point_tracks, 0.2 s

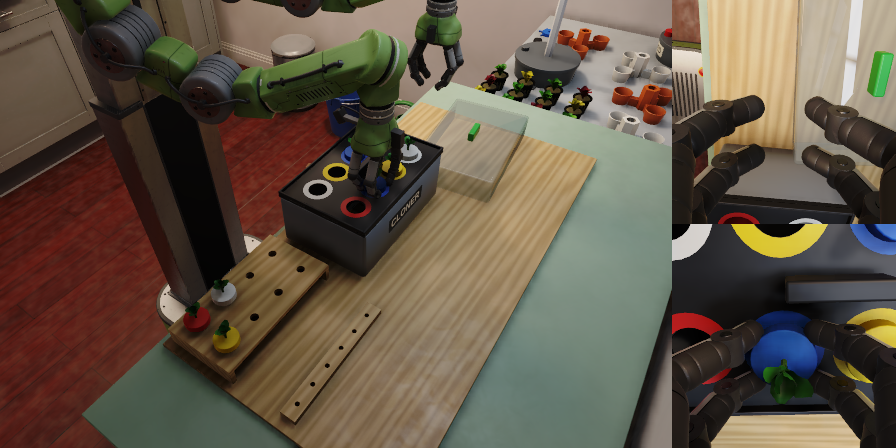R 75 -80 966, 3 71 71, 58 -59 56, 25, tips 19 -20 146, 18 21 146, -18 20 146, -18 -20 147. L 218 -327 1129, 3 70 71, 86 34 -38, 25, tips 19 20 146, 18 -20 146, -18 -21 146, -18 21 146. Base. Camera 774, -3 -71 -71
0: (375.4, 129.2, 0.882)
1: (367.7, 187.8, 0.954)
2: (380.2, 175.2, 0.979)
3: (0.019, -0.020, 0.146)
4: (0.018, 0.021, 0.146)
5: (-0.018, 0.020, 0.146)
6: (-0.018, -0.020, 0.147)
10: (438.0, 24.8, 1.044)
11: (441.2, 79.7, 1.120)
12: (422.6, 75.1, 1.137)
13: (0.019, 0.020, 0.146)
14: (0.018, -0.020, 0.146)
15: (-0.018, -0.021, 0.146)
16: (-0.018, 0.021, 0.146)
base: (0.000, 0.000, 0.000)

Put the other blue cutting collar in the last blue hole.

0: (375.5, 129.6, 0.882)
1: (368.2, 187.7, 0.955)
2: (380.0, 175.9, 0.979)
3: (0.019, -0.021, 0.146)
4: (0.018, 0.020, 0.146)
5: (-0.018, 0.019, 0.146)
6: (-0.018, -0.019, 0.147)
10: (437.9, 24.8, 1.044)
11: (441.1, 79.7, 1.120)
12: (422.6, 75.1, 1.137)
14: (0.018, -0.021, 0.146)
